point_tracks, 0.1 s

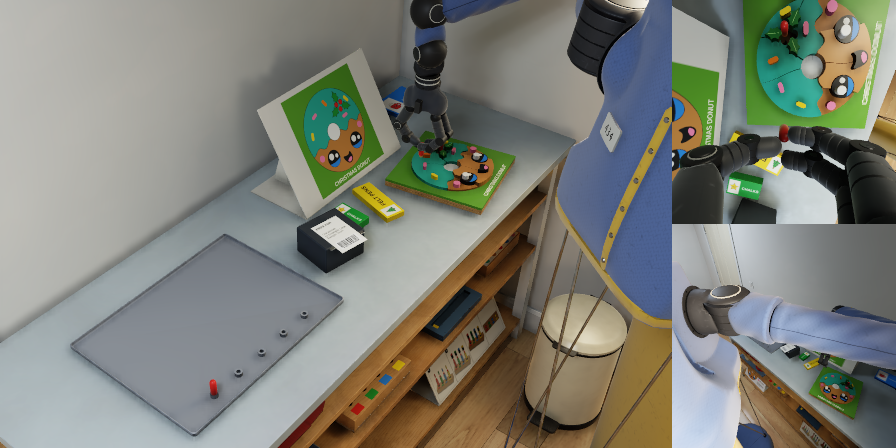R 215 -197 2058, -2 78 62, 87 32 -38, 2, tips 0 -14 159, 15 13 161, -15 7 159. Camera 1276, 1 -78 -63
0: (423.9, 104.1, 1.983)
1: (415.9, 144.2, 2.062)
2: (423.8, 146.7, 2.054)
3: (0.000, -0.014, 0.159)
4: (0.015, 0.013, 0.161)
5: (-0.015, 0.007, 0.159)

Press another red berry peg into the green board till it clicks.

0: (436.4, 94.2, 2.028)
1: (428.2, 133.7, 2.107)
2: (435.5, 135.6, 2.101)
3: (0.000, -0.009, 0.156)
4: (0.015, 0.007, 0.158)
